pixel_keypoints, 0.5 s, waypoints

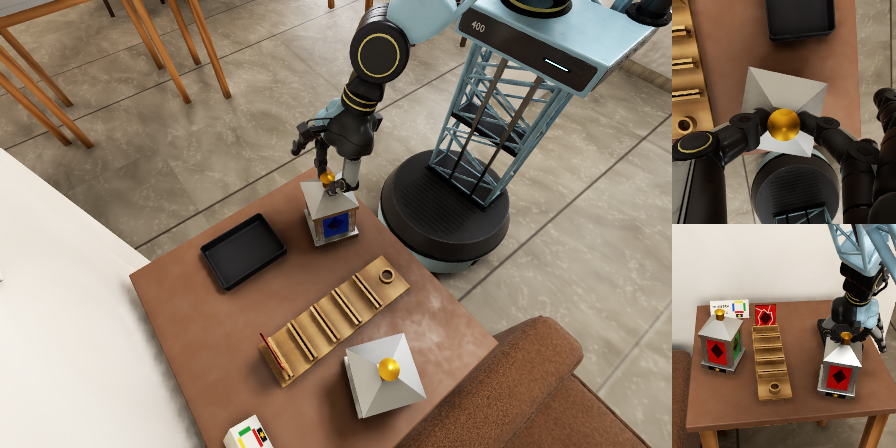R -16 -94 661, -29 57 77, -46 -79 41, 21, tips 0 -24 176, 30 96 176, 0 21 178, -30 96 176. Camera 718, -2 -50 -87

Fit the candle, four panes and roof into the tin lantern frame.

R510350471499439468484405483t500487500i500519489m500513500r500517490
